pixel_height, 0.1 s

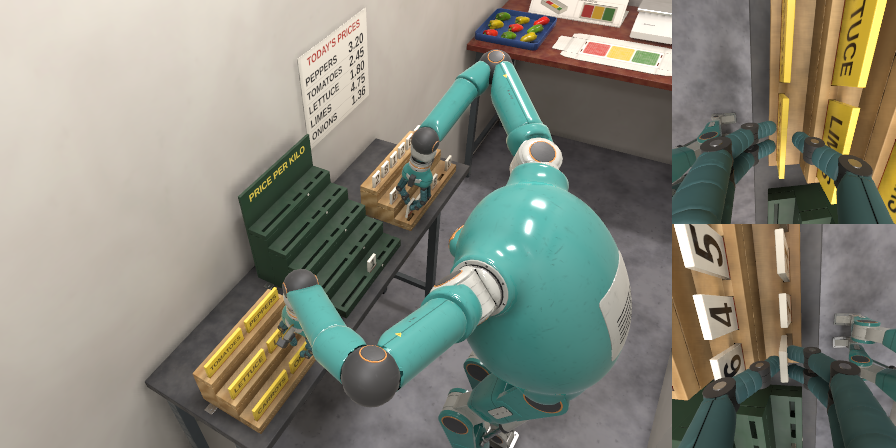R 144 1104 1248, -13 99 8, 83 15 -53, 3, tips 0 -11 144, 12 10 146, -12 10 146. L -163 1095 757, -13 99 8, -83 -15 53, 17, tips 0 18 145, 12 -16 147, -12 -16 147. Base. Camera 1191, -5 68 73, 100 7 0

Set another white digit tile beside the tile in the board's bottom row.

R407200108499500498497t500511495i500491497m500491496 L299344096500500500501t500500500i500500500m500500500 B500500500
